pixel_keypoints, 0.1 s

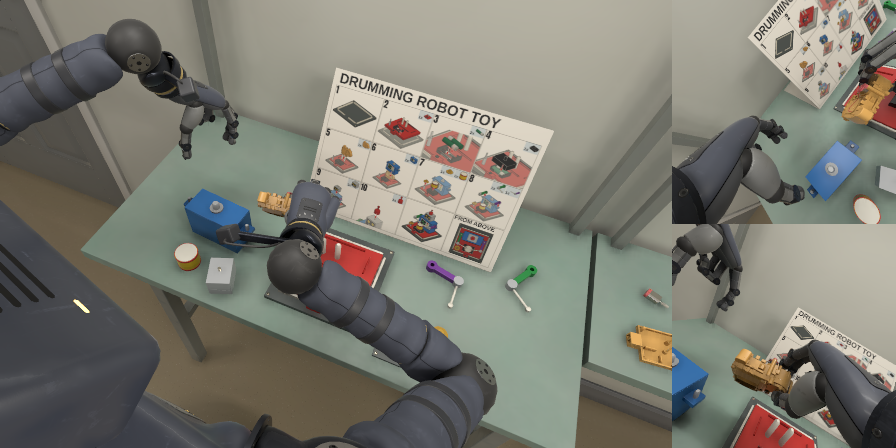R -60 -25 808, -10 11 99, 27 -95 13, 22, tips 15 28 124, 24 65 125, 6 65 125, -11 43 56, -22 42 51. L -233 -147 829, -14 72 67, -67 43 -60, 76, tips 15 -1 124, 24 -92 125, 6 -92 125, -10 -41 66, -21 -39 59. Base. Camera 1591, 5 -60 -80

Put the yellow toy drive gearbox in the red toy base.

R508453516492503501498484507t504533487i497484494m499484493r500500500l501499501 L361285499343383521394357503t500500500i500500500m500500500r500500500l499500500 B500500500
